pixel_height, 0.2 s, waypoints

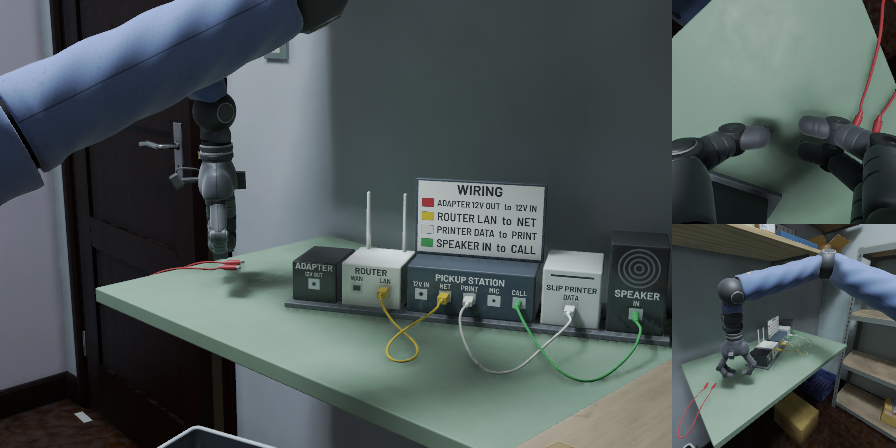R -212 407 1546, 1 100 4, -9 -4 100, 27, tips 0 -26 158, 15 24 160, -15 24 160. Base. Camera 474, 0 22 98, 100 0 0

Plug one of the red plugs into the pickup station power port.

R217244057498510501501t500500501i500500500m500500500 B500500501
